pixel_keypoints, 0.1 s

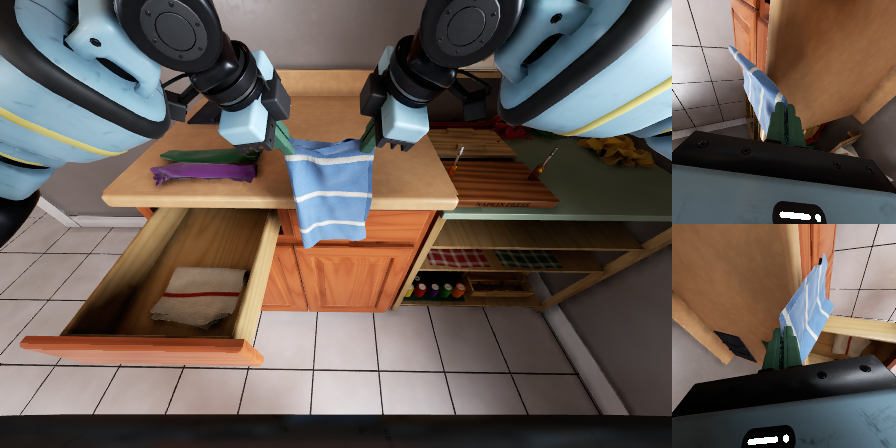R 53 -135 375, -27 22 94, 1 97 -22, 2. L -83 -133 380, 26 22 94, 4 -97 22, 2. Base. Head 0 49. Camera 1258, 0 -66 -75

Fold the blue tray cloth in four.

R565302584528376556529389558 L411307578453379552453392554 B500500500 E501500
